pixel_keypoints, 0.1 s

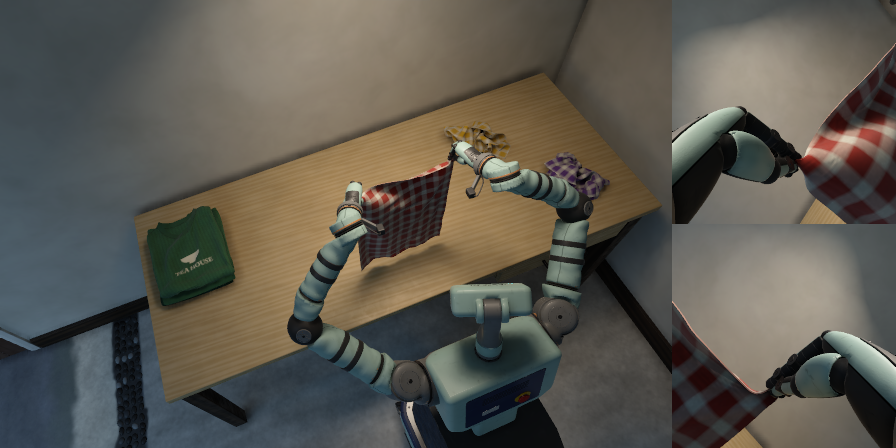R 327 -188 1345, -19 4 98, -48 -88 -5, 0, tips 10 39 105, 18 40 105, 3 42 107. L 59 -77 1309, 10 4 99, 1 100 -4, 0, tips 11 -38 104, 19 -42 105, 4 -37 105. Base. Camera 2394, -9 -50 -86

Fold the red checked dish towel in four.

R634387500616404500613395500t506532483i496480489m502486492 L518450500520462500520452500t506473485i496522488m501509494 B506541500
